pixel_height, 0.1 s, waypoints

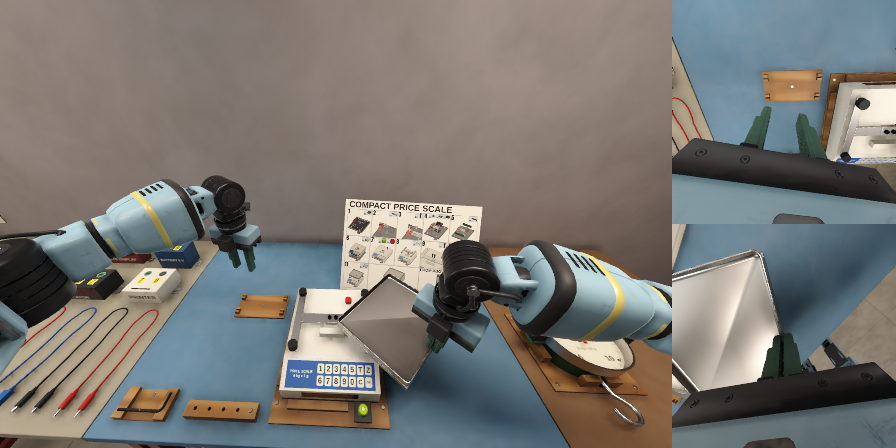R 200 454 251, 0 100 1, 70 1 -71, 3. L -248 425 450, 0 100 -1, 96 0 -29, 36. Base. Camera 602, 0 55 84, 100 0 0

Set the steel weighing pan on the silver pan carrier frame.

R418338153501512501497 L243264177500501499500 B500500500
